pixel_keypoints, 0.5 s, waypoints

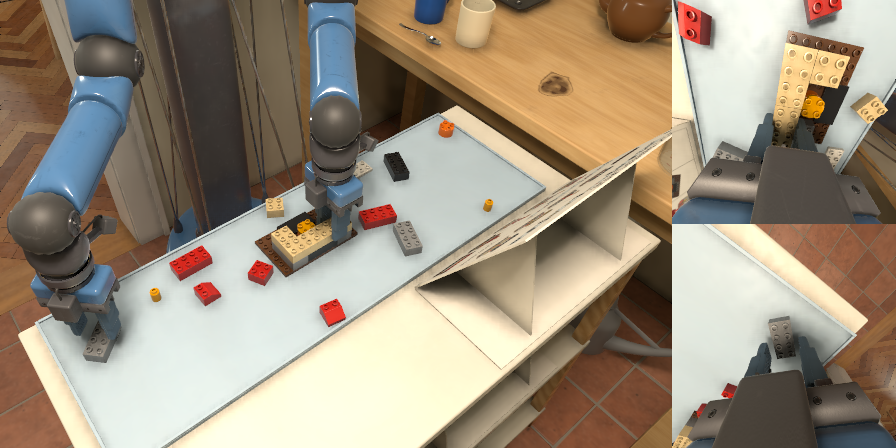R -356 150 865, -3 68 73, -99 -10 6, 41. L -7 2 1014, -3 68 74, -62 -59 52, 30. Base. Camera 804, 3 -67 -74

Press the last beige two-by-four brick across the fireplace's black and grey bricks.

R238584507283659506243652506 L497433510491503502498513517 B500500500
